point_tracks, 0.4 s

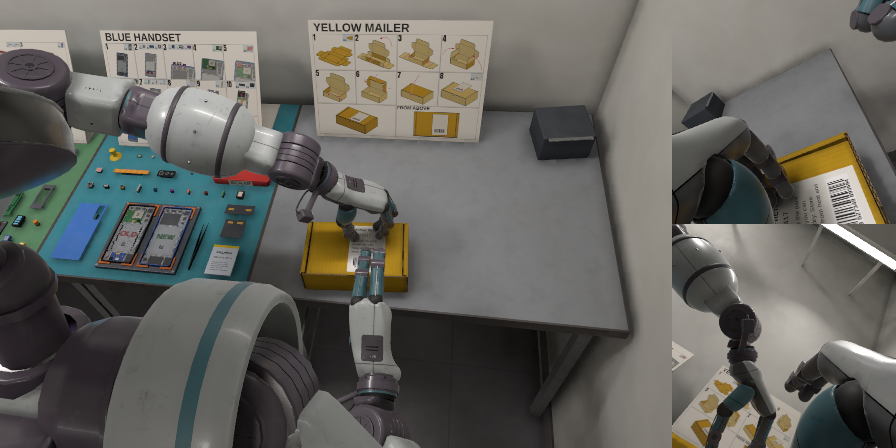R 63 120 951, 13 -42 90, -4 -91 -42, 119, tips 21 -14 152, 30 130 154, 6 130 155. L 65 17 1114, 10 60 79, -98 18 -2, 31, tips 23 -32 154, 30 -83 155, 5 -83 154. Base. Camera 986, -10 -60 -79
0: (364.8, 330.4, 0.843)
1: (370.8, 322.0, 0.980)
2: (369.7, 255.7, 0.921)
3: (0.021, -0.014, 0.152)
4: (0.030, 0.130, 0.154)
5: (0.006, 0.130, 0.155)
10: (362.6, 194.1, 1.019)
11: (354.0, 233.2, 1.113)
12: (377.8, 228.8, 1.114)
13: (0.023, -0.032, 0.154)
14: (0.030, -0.083, 0.155)
15: (0.005, -0.083, 0.154)
base: (0.000, 0.000, 0.000)

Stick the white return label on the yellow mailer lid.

0: (365.2, 329.4, 0.844)
1: (371.1, 321.2, 0.981)
2: (370.1, 255.1, 0.923)
3: (0.021, -0.013, 0.152)
5: (0.006, 0.129, 0.155)
10: (354.3, 186.9, 1.011)
11: (343.4, 227.3, 1.106)
12: (373.9, 221.5, 1.107)
13: (0.018, -0.026, 0.153)
14: (0.030, -0.092, 0.155)
15: (0.005, -0.093, 0.155)
